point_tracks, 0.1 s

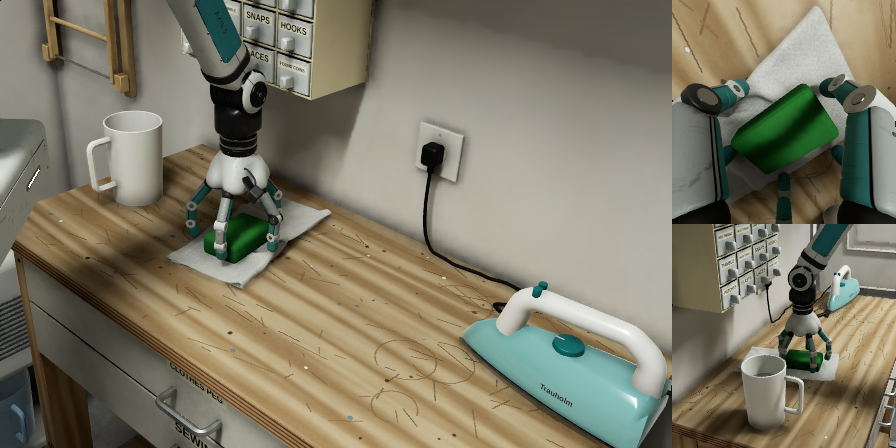R -166 11 1263, -7 87 49, -84 -31 44, 127, tips 0 -71 147, 69 -22 147, 42 58 147, -42 58 147, -69 -22 147. Camera 676, 7 -87 -49
0: (237.4, 165.4, 1.203)
1: (272.1, 243.5, 1.230)
2: (203.9, 216.0, 1.295)
3: (0.000, -0.071, 0.147)
4: (0.069, -0.022, 0.147)
5: (0.042, 0.058, 0.147)
6: (-0.042, 0.058, 0.147)
7: (-0.069, -0.022, 0.147)

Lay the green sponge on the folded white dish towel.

0: (237.5, 164.3, 1.203)
1: (272.0, 242.3, 1.230)
2: (204.2, 215.1, 1.294)
3: (0.000, -0.072, 0.146)
4: (0.067, -0.022, 0.147)
5: (0.042, 0.057, 0.147)
7: (-0.067, -0.022, 0.147)
